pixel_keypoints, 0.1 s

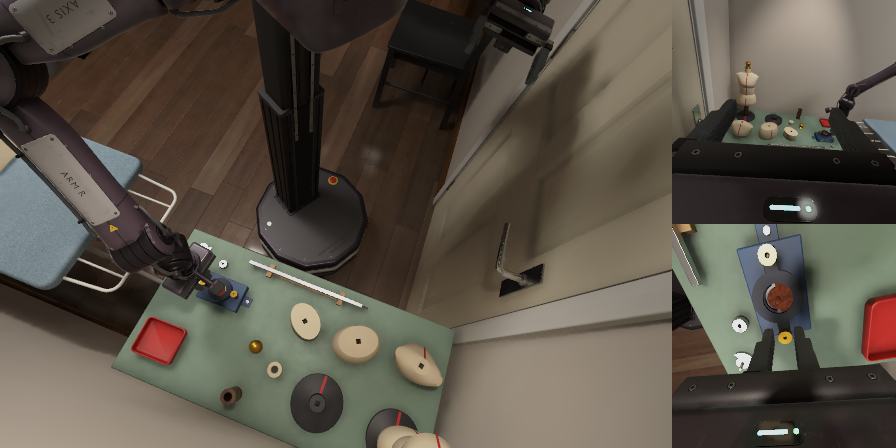R -324 138 811, -8 39 92, -45 81 -38, 23. L 292 -288 586, -45 83 -32, -88 -47 2, 110. Base. Camera 886, 8 -39 -92

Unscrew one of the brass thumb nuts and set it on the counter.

R351564499375577497360591502 L682192501631230500696281500 B500500500
